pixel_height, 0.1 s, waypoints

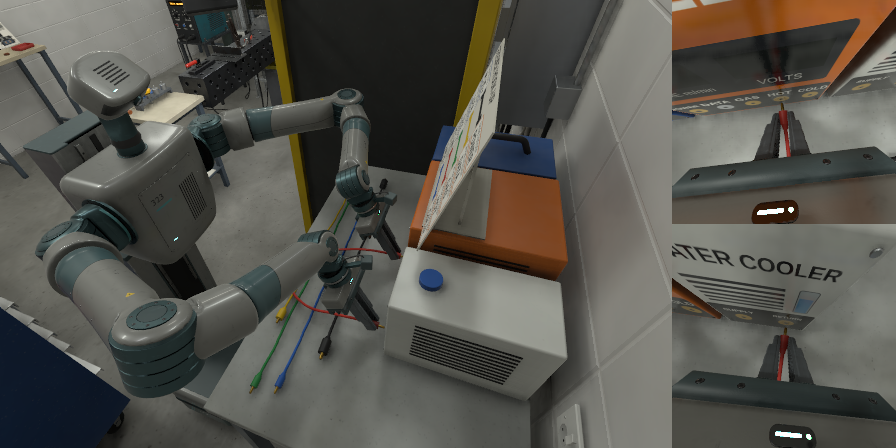R 44 759 420, 43 89 -16, -36 0 -93, 14. L 126 760 636, 44 88 -17, -36 0 -93, 14. Base. Camera 820, -4 71 71, 100 6 0

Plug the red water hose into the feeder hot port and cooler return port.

R376322059500500500486 L398253059500500501486 B500500500
